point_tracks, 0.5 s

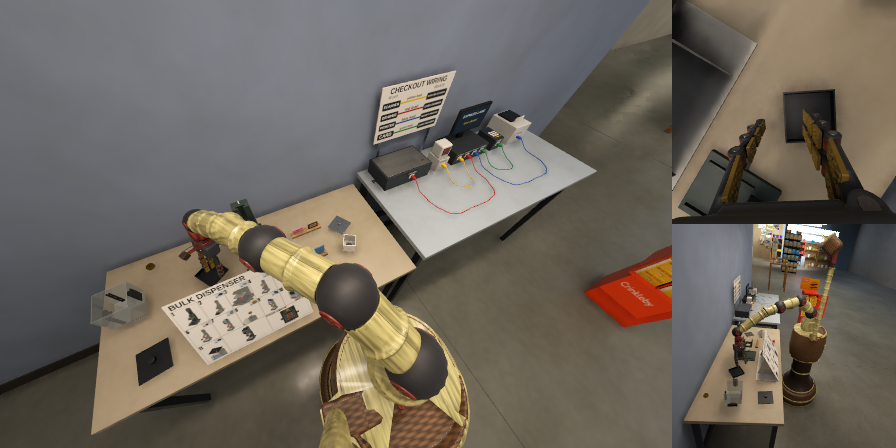R -517 196 958, -12 75 65, -87 -40 29, 60. Base. Camera 1717, 1 -58 -82
0: (207.0, 250.1, 0.880)
1: (220.7, 273.2, 0.946)
2: (207.4, 264.7, 0.969)
base: (0.000, 0.000, 0.000)

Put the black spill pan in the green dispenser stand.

0: (211.1, 256.4, 0.914)
1: (221.0, 276.4, 0.986)
2: (213.8, 271.9, 0.998)
